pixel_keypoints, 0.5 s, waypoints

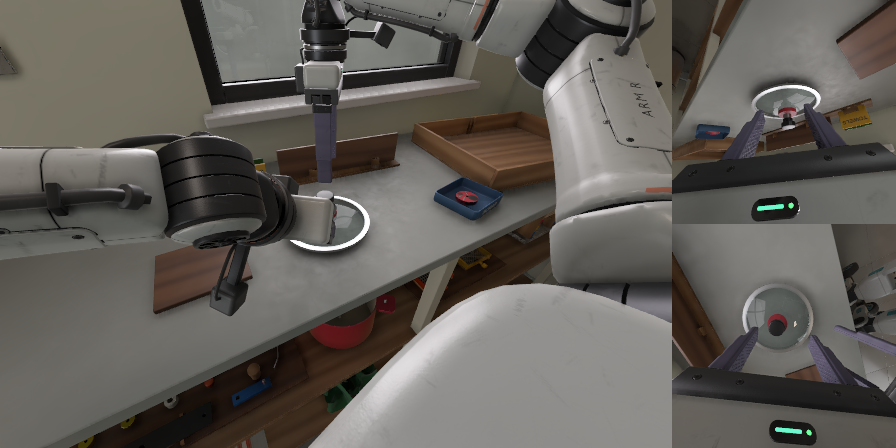R -16 -116 477, 0 77 63, -7 63 -77, 90. L -49 7 427, 14 11 98, -98 -12 15, 70. Camera 377, 0 -77 -63

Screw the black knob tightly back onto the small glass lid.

done
